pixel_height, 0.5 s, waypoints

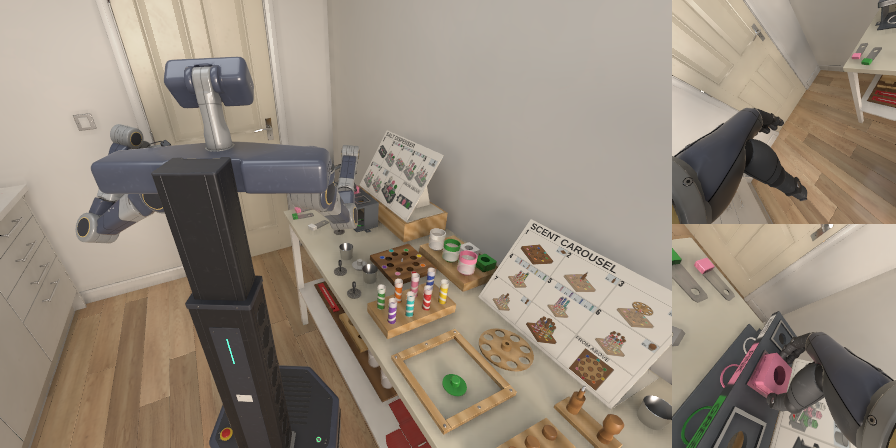R 46 643 1425, 31 94 15, -40 -1 91, 57, tips 15 10 125, 24 81 126, 7 82 126, -10 43 56, -22 41 51. L -634 478 1138, 0 100 0, -8 0 -100, 96, tips 15 12 123, 21 -106 124, 4 -106 125, -13 -107 122, -28 -104 102. Base. Camera 803, -2 51 86, 100 4 0

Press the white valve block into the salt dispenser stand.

R350183171499500500507t500497500i500505500m500504500r500498507l500498505 L169182325 B500500500
